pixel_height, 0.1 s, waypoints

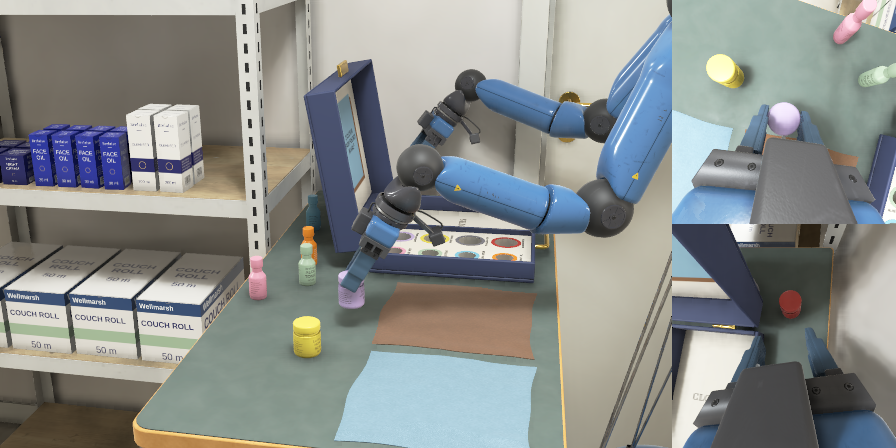R 173 546 2005, -62 79 -2, -4 0 100, 58. L 17 569 1343, -49 87 7, 14 0 99, 43. Base. Camera 661, -1 33 94, 100 2 0

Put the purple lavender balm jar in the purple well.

R411158115500501499500 L352267106500501500497 B500500500
